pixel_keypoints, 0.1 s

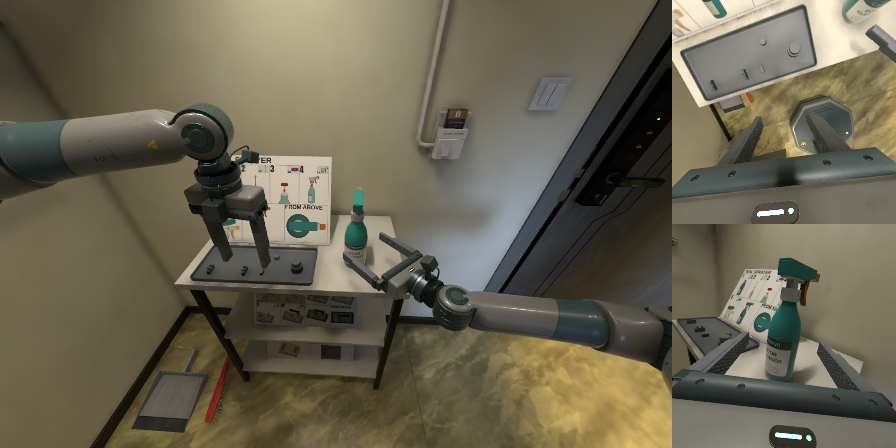R 85 64 636, -60 -41 69, 80 -35 49, 128. L -195 72 486, 0 81 58, 98 12 -17, 80. Base. Head 3 35. Camera 1320, 0 -81 -58

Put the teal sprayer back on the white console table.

R572572453516552456555519461 L395478499431553500389543499 B500500500 E500500
